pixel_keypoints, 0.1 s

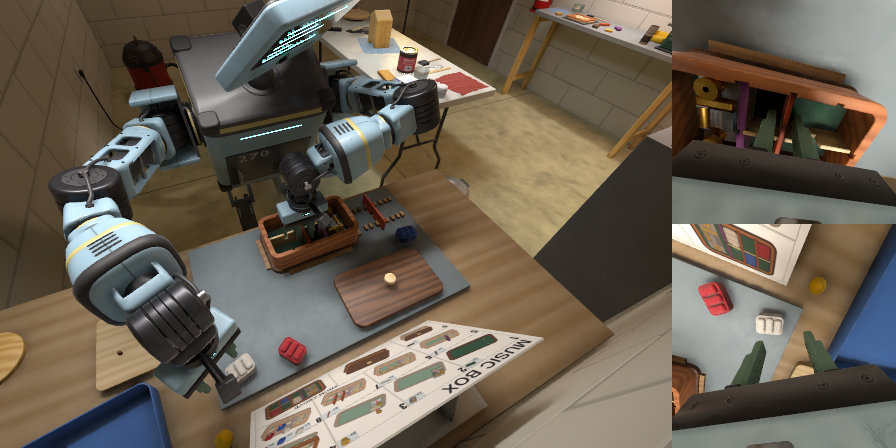R -203 248 519, -4 64 77, -50 65 -57, 54. L -82 30 791, -3 65 76, -90 32 -31, 22. Base. Camera 681, 3 -65 -76

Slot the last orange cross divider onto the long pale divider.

R360679500 L465463489459517489476508492
